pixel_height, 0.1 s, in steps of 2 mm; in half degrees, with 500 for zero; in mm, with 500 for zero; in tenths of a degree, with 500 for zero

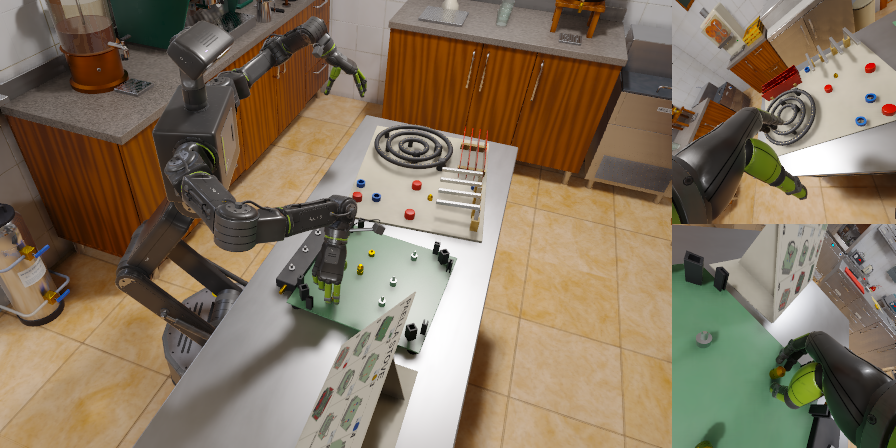R 26 999 884, -1 100 1, -23 1 -97, 29, tips 17 24 124, 26 69 126, 6 65 124, -10 41 58, -22 40 53. L 51 780 1568, 0 100 0, -100 0 3, 96, tips 15 12 123, 21 -106 124, 4 -106 125, -13 -107 122, -28 -104 102. Base. Camera 1948, 2 65 76, 100 -3 0

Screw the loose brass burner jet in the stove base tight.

R334292474500443500499t499503500i498498499m500504501r500500506l501500504 L344092584500500500500 B500500500
